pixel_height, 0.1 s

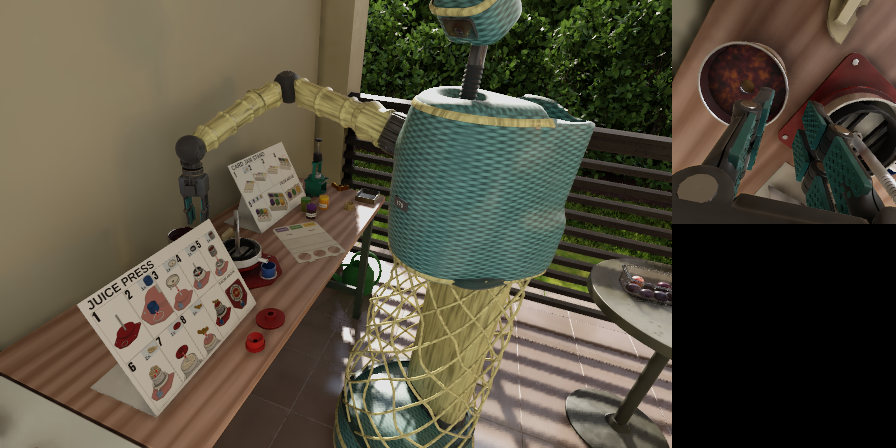R -415 609 1140, 1 100 0, 100 -1 1, 30. Base. Camera 774, 4 47 88, 100 -8 0

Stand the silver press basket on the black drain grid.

R197217158500500501500
